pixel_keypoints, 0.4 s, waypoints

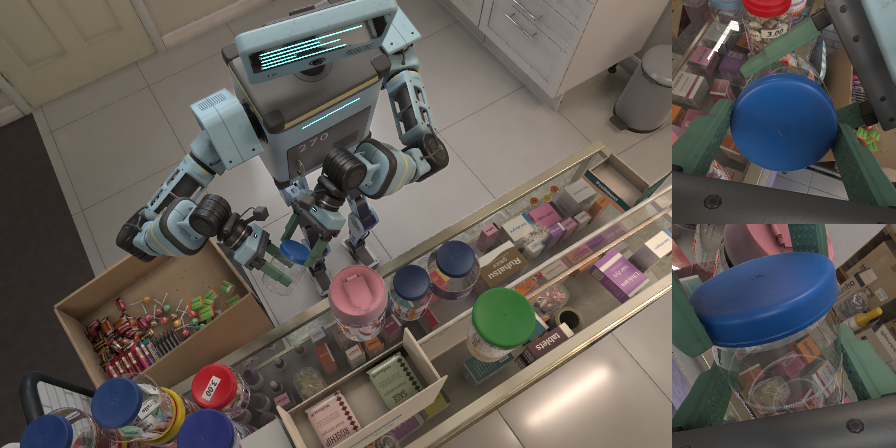R -108 105 1173, 76 59 26, 0 40 -91, 73. L -83 55 1150, -48 81 34, -63 -59 51, 76. Camera 1315, -8 -45 -89

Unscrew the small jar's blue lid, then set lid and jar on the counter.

R408522500452556494449582505 L487469500445524470478546532
